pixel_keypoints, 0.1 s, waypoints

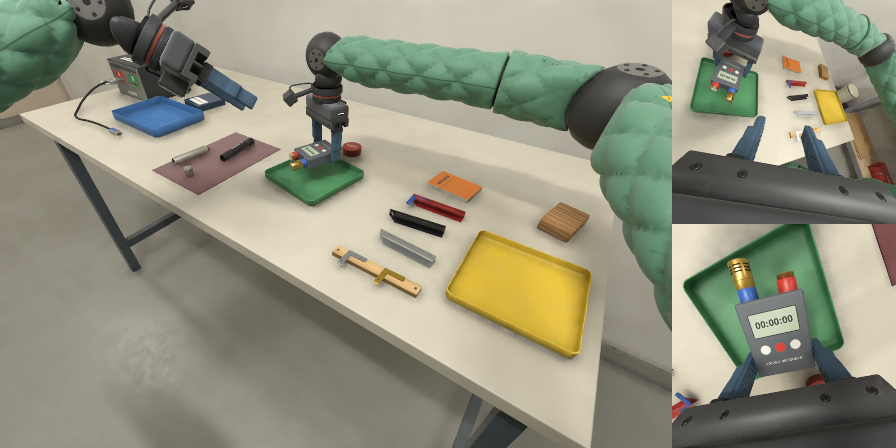R -23 -183 805, -3 78 63, -56 -53 64, 70. L -149 -199 528, 76 37 54, 47 26 -84, 50. Camera 439, 0 -77 -64

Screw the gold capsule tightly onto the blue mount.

R491313499500397503482378495 L330244498412313499402317499
